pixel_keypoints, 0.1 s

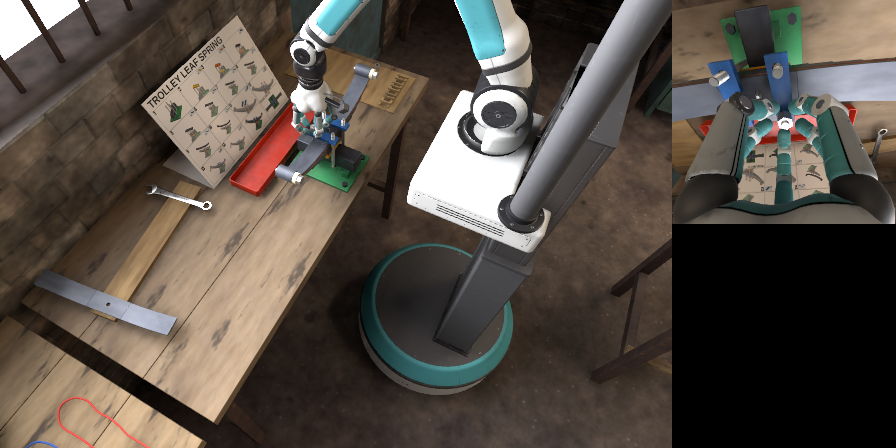R -60 -264 1234, 0 54 84, -100 1 0, 30, tips 0 -23 146, 21 -7 146, 14 19 147, -13 18 146, -22 -7 146. Base. Camera 1923, 0 -53 -85

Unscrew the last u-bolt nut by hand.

R475302500484357496470349504t500501500i500501499m499500499r500499500l500500500 B500500500
